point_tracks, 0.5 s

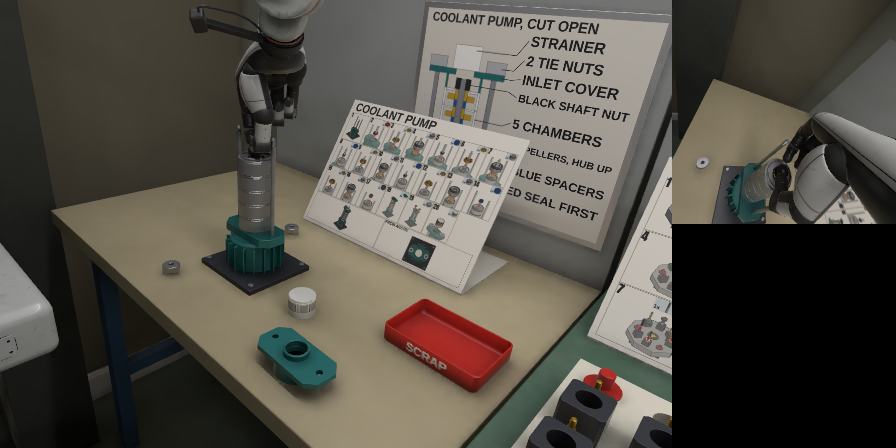R -137 -126 809, -7 91 41, -30 -41 86, 10, tips 24 44 155, 25 88 157, 9 62 106, -14 57 94, -30 56 85. Base. Camera 457, 7 -91 -41
0: (254.9, 76.0, 0.759)
1: (256.1, 151.4, 0.796)
2: (253.3, 146.5, 0.822)
3: (0.024, 0.044, 0.155)
4: (0.025, 0.088, 0.157)
5: (0.009, 0.062, 0.106)
6: (-0.014, 0.057, 0.094)
7: (-0.030, 0.056, 0.085)
base: (0.000, 0.000, 0.000)

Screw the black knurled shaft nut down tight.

0: (254.8, 75.9, 0.760)
1: (255.6, 150.6, 0.801)
2: (253.7, 147.3, 0.818)
3: (0.025, 0.051, 0.153)
4: (0.026, 0.077, 0.154)
5: (0.009, 0.062, 0.104)
6: (-0.014, 0.057, 0.092)
7: (-0.029, 0.056, 0.083)
